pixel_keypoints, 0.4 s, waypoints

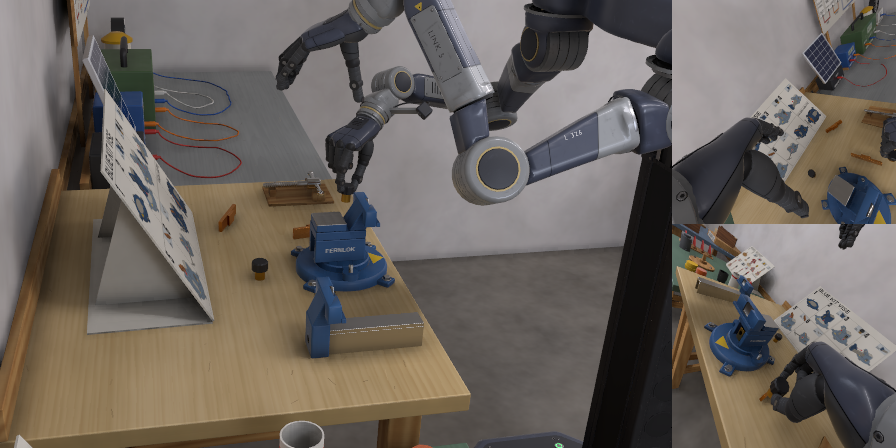R 21 -74 1583, -19 97 16, -58 2 -81, 13, tips 15 27 124, 15 65 125, 7 45 62, -10 43 56, -22 42 51. L -20 -216 1291, -11 84 54, 95 25 -20, 96, tips 15 12 123, 21 -106 124, 4 -106 125, -13 -107 122, -28 -104 102. Base. Camera 692, 4 -91 -42

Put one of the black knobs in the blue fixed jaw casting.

R521353448507450442500447449t501514496i502487497m500500500r500500500l500500500 L494184500 B500500500
